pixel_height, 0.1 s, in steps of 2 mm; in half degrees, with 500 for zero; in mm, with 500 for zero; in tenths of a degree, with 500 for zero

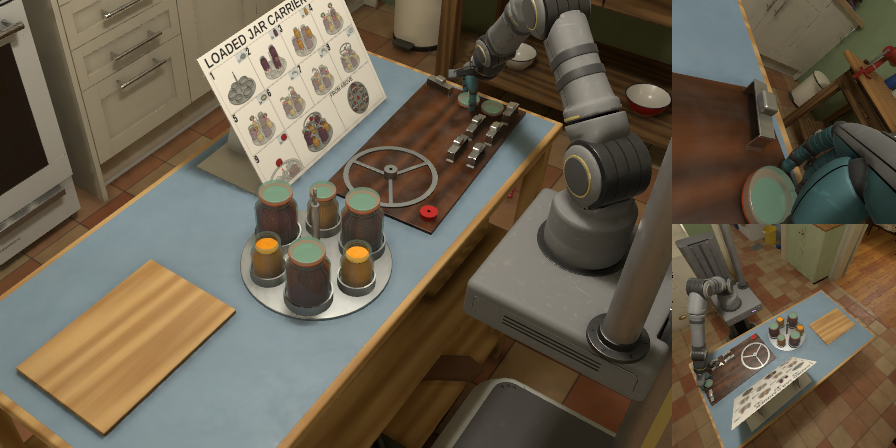R 293 992 1448, 0 100 0, -5 0 100, 39, tips 13 4 104, 13 75 105, 5 36 62. Base. Camera 1816, 0 69 73, 100 0 0

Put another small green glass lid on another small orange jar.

R468097412500500500499t500502500i500497500m500500500
